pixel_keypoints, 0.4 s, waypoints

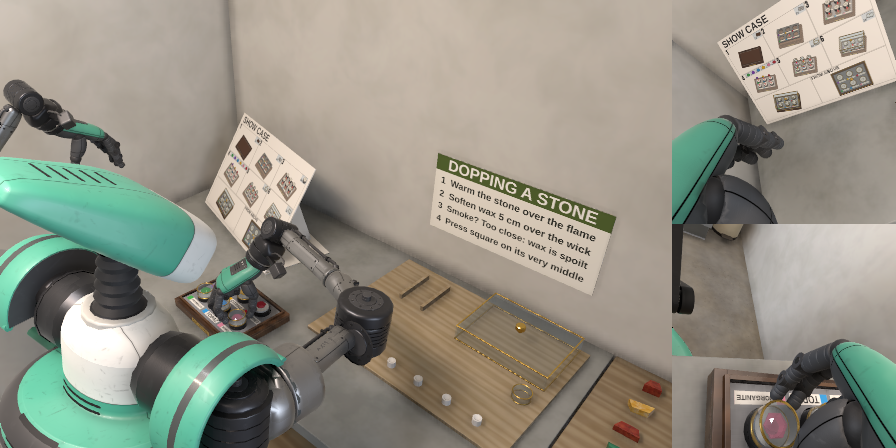R -220 200 1322, -2 85 52, -98 9 -20, 38, tips 15 18 125, 24 70 125, 5 71 124, -10 43 56, -22 42 51. L -520 -114 1305, -1 85 53, -59 42 -69, 96, tips 15 12 123, 21 -106 124, 4 -106 125, -13 -107 122, -28 -104 102. Base. Camera 932, 1 -85 -53

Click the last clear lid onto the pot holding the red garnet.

R396565498415628498384634497t500498500i499508500m501507501r500498507l501498505 L250343501 B500500500
